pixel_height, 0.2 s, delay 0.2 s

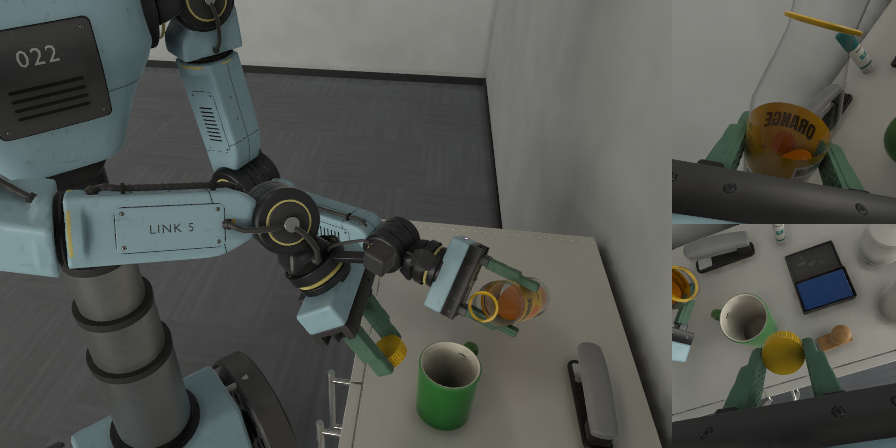R 52 506 430, 55 82 -15, -26 0 -96, 38. L 250 558 548, 82 9 -57, -35 86 -37, 60. Camera 674, -1 60 80, 100 1 0

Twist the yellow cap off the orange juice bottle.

R384349168500500500490 L515309112509499491490
